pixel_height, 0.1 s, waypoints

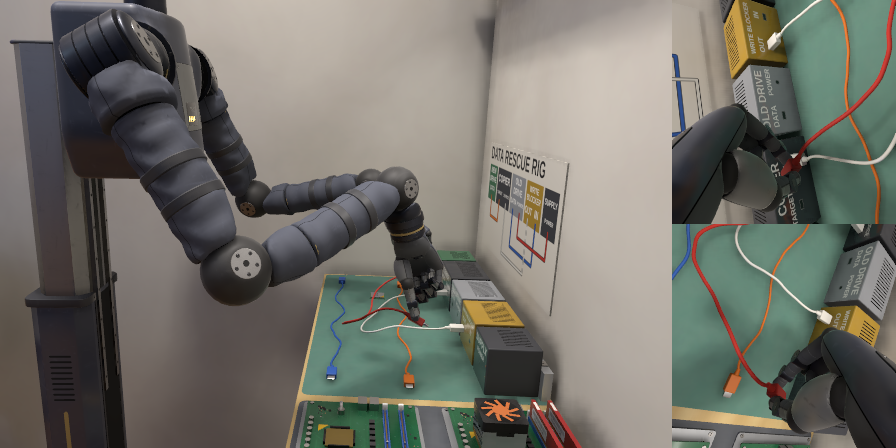R 146 348 844, 9 85 -52, 37 45 81, 0, tips 14 36 124, 18 58 126, 7 45 62, -10 43 56, -22 42 51. L 198 364 1175, 39 83 40, -48 -19 86, 1, tips 16 -36 123, 16 -59 125, 7 -45 62, -10 -43 55, -22 -42 50. Base. Camera 466, 0 22 98, 100 -2 0

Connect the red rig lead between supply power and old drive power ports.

R435324101522478485501t506522491i502476490m500500500r500500500l501500500 L422277090490531496499t501488496i502512496m500500500r500500500l501500501 B500500500
